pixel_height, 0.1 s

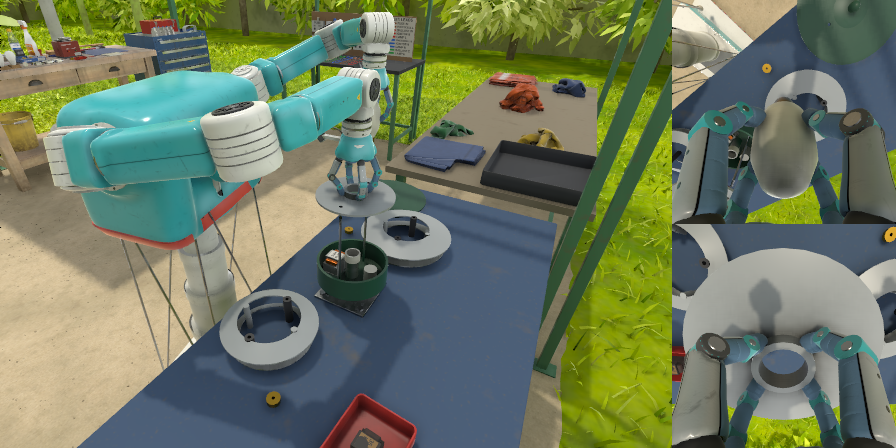R 45 380 734, 1 100 -1, 97 -1 25, 45, tips 0 -28 122, 27 0 122, 0 30 122, -31 0 122. L 98 306 1024, 0 100 0, 35 0 94, 45, tips 0 29 122, 29 0 123, 0 -29 122, -29 0 122. Base. Camera 679, 1 54 84, 100 -1 0

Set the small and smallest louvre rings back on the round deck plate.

R353188299500500500485t500533479i460502472m496452463r548501464 L370115373500500500485t501471485i456499471m509542471r534498480 B500500500
